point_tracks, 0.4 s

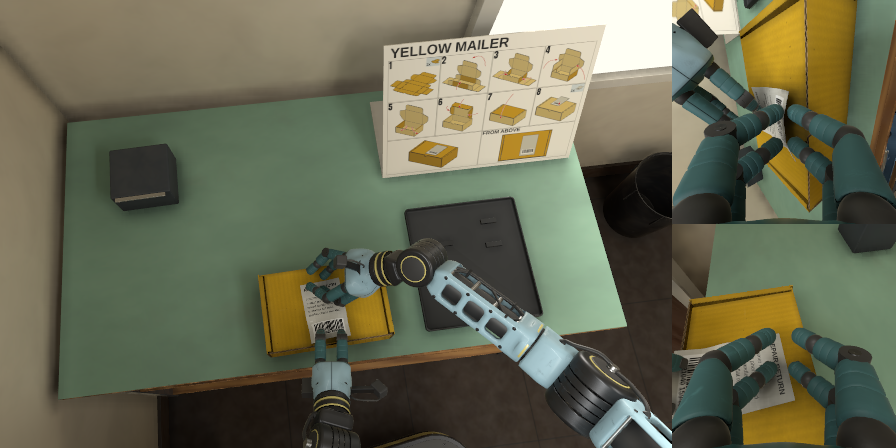R -31 105 1022, -78 19 60, 2 -95 32, 13, tips 19 -15 131, 19 15 131, -19 12 130, -19 -15 131. L -9 208 991, -1 -58 81, 0 81 58, 2, tips 18 11 130, 19 -8 130, -19 -9 130, -19 11 131. Base. Camera 1104, 1 -32 -95
0: (370.7, 270.0, 0.950)
1: (318.0, 287.7, 1.017)
2: (318.5, 270.2, 1.027)
3: (0.019, -0.015, 0.131)
4: (0.019, 0.015, 0.131)
5: (-0.019, 0.012, 0.130)
6: (-0.019, -0.015, 0.131)
10: (330.7, 393.0, 0.893)
11: (330.2, 342.0, 0.997)
12: (330.2, 333.4, 0.984)
13: (0.018, 0.011, 0.130)
14: (0.019, -0.008, 0.130)
15: (-0.019, -0.009, 0.130)
16: (-0.019, 0.011, 0.131)
base: (0.000, 0.000, 0.000)

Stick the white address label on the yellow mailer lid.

0: (370.7, 271.2, 0.958)
1: (318.6, 288.8, 1.025)
2: (319.1, 271.2, 1.036)
5: (-0.019, 0.029, 0.134)
6: (-0.019, -0.013, 0.130)
10: (330.3, 394.5, 0.892)
11: (329.8, 345.1, 0.999)
12: (329.8, 333.0, 0.981)
13: (0.018, 0.014, 0.130)
14: (0.019, -0.014, 0.131)
15: (-0.019, -0.014, 0.131)
16: (-0.019, 0.015, 0.131)
